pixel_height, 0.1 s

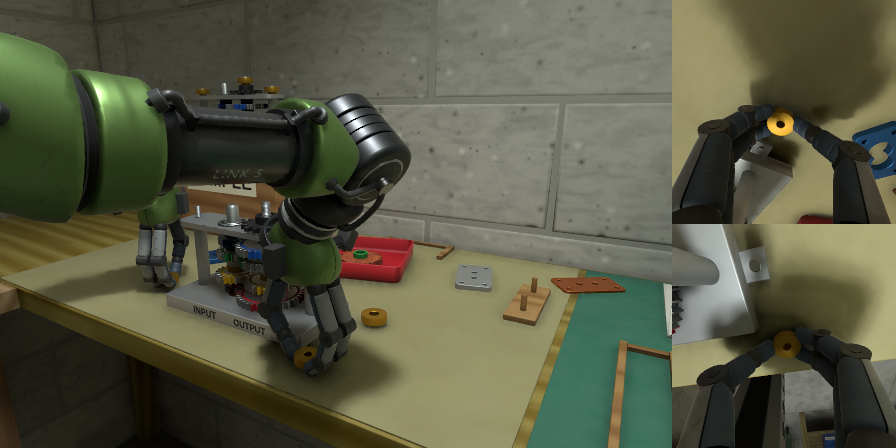R -39 269 460, 0 100 0, 80 0 -60, 19, tips 0 -17 143, 12 20 146, -12 18 146. L -270 269 707, 0 100 0, 15 0 99, 18, tips 0 17 143, 12 -19 146, -12 -19 146. Base. Camera 286, 0 26 97, 100 2 0

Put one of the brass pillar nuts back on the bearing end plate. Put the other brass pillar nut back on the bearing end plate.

R303332040500500500485t500529484i500472487m500474488 L167259040500499500486t500470483i500528487m500528487 B500500500
